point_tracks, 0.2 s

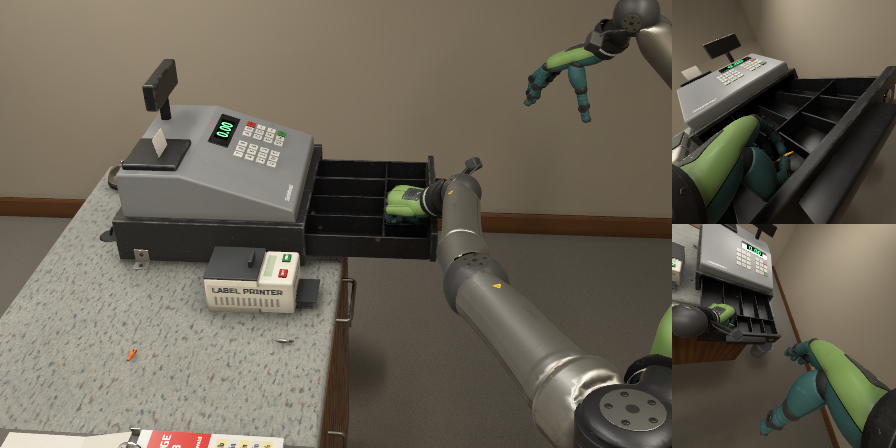R 419 -220 1355, 2 84 55, -72 -37 59, 96, tips 15 -12 123, 21 106 124, 4 106 125, -13 107 122, -28 104 102. L 141 -6 1523, -7 57 82, 83 49 -27, 0, tips 18 -36 106, 19 -54 108, 7 -44 64, -10 -43 57, -22 -41 52. Camera 874, -2 -84 -55
0: (566.6, 44.9, 1.290)
1: (584.7, 115.3, 1.321)
2: (529.5, 98.3, 1.390)
3: (0.015, -0.012, 0.123)
4: (0.021, 0.106, 0.124)
5: (0.004, 0.106, 0.125)
6: (-0.013, 0.107, 0.122)
7: (-0.028, 0.104, 0.102)
10: (409.9, 185.3, 1.425)
11: (405.3, 222.3, 1.520)
12: (397.2, 217.7, 1.526)
13: (0.018, -0.036, 0.106)
14: (0.019, -0.054, 0.108)
15: (0.007, -0.044, 0.064)
16: (-0.010, -0.043, 0.057)
17: (-0.022, -0.041, 0.052)

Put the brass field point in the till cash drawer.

0: (566.4, 45.0, 1.289)
1: (584.5, 115.3, 1.321)
2: (529.3, 98.4, 1.389)
10: (408.8, 185.9, 1.427)
11: (404.1, 222.6, 1.523)
12: (396.0, 218.0, 1.528)
13: (0.018, -0.037, 0.106)
14: (0.019, -0.053, 0.107)
